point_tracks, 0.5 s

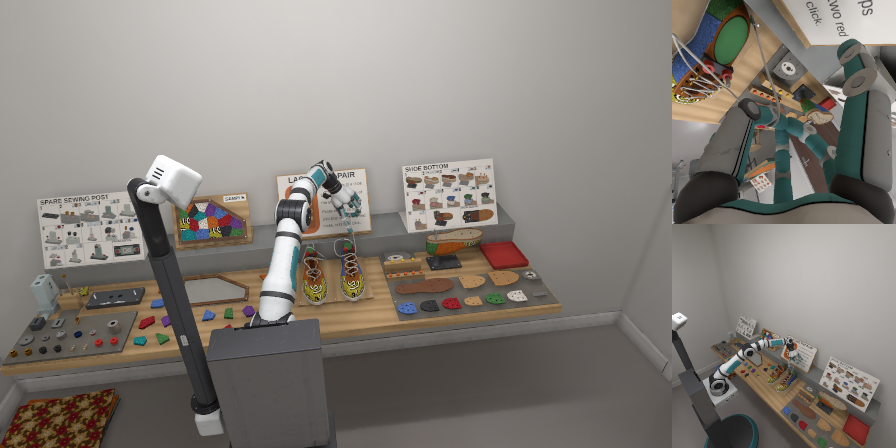R 86 -39 1828, 56 67 48, 82 -43 -37, 0, tips 0 -6 135, 89 -29 145, 6 4 137, -5 4 137, -89 -29 145. Base. Camera 1203, -5 -85 -53
0: (339.4, 193.6, 1.771)
1: (353.4, 214.7, 1.832)
2: (357.4, 212.6, 1.825)
3: (0.000, -0.006, 0.135)
4: (0.089, -0.029, 0.145)
5: (0.006, 0.004, 0.137)
6: (-0.005, 0.004, 0.137)
7: (-0.089, -0.029, 0.145)
base: (0.000, 0.000, 0.000)

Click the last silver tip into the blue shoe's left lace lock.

0: (343.5, 193.4, 1.770)
1: (357.4, 214.5, 1.832)
2: (361.4, 212.7, 1.823)
3: (0.000, 0.006, 0.125)
4: (0.089, -0.028, 0.145)
5: (-0.004, -0.005, 0.127)
6: (0.004, -0.006, 0.127)
